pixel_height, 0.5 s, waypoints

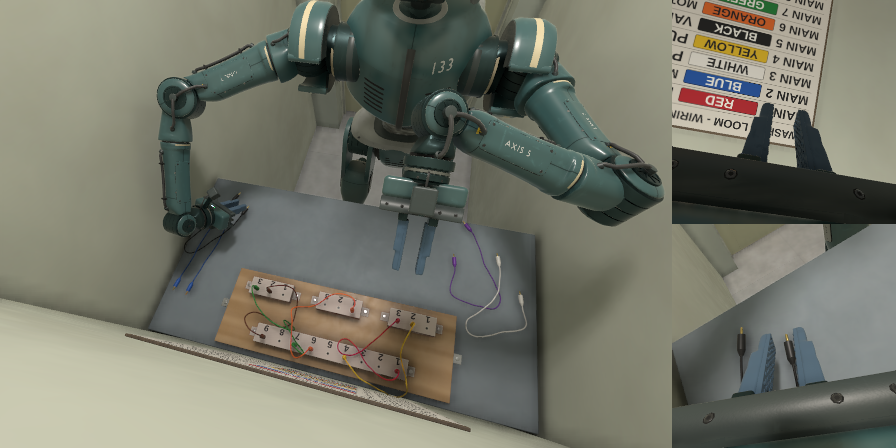R -357 854 483, 43 67 60, 82 -1 -57, 20. L 77 456 152, -19 57 -80, 97 -1 -24, 22. Base. Camera 906, -6 90 43, 100 6 0

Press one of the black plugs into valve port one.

R241211018 L407262450 B500500500
